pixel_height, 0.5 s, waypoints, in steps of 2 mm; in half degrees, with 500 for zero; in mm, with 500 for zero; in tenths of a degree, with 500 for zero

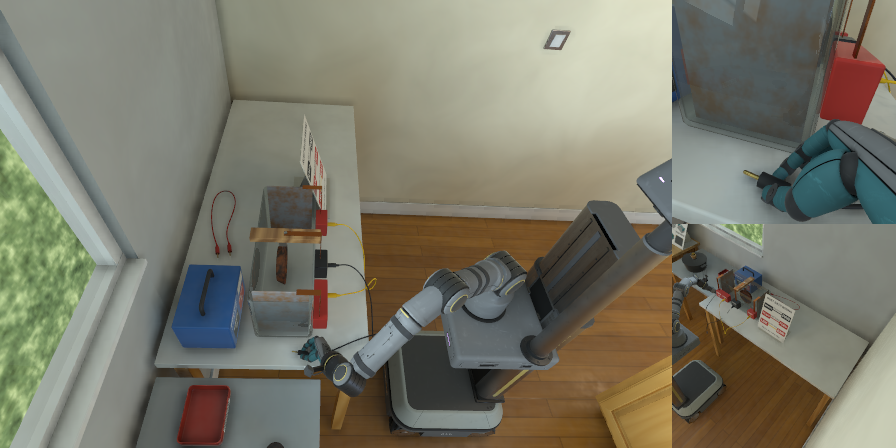R -21 1074 433, -61 79 6, 9 0 100, 0, tips 14 32 104, 13 52 105, 5 38 52. Base. Camera 1906, 5 76 65, 100 -7 0

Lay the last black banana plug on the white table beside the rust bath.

R303352416500500500505t500496500i500503500m500500500 B500500500
